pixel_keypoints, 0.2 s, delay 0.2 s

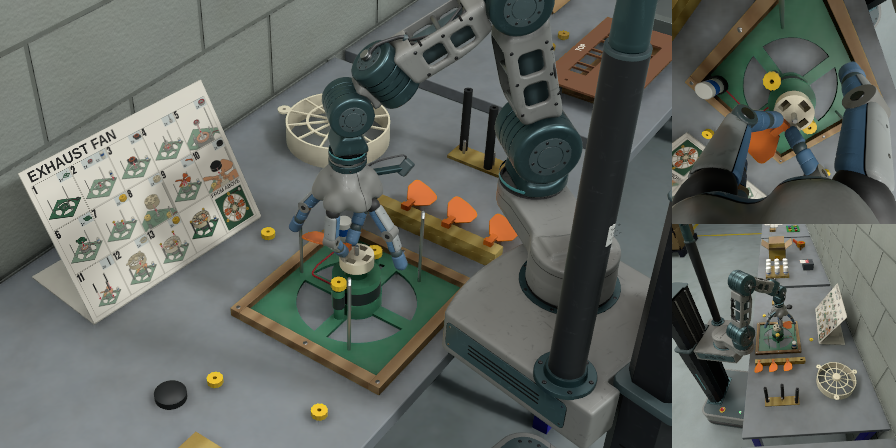R 18 31 1722, 0 78 62, -50 54 -68, 11, tips 0 -15 156, 98 0 156, 0 15 157, -99 0 156. Base. Camera 2024, 0 -78 -63

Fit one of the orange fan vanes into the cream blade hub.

R510438500516517501505535498t500496500i500500500m500504500r500500500 B500500500
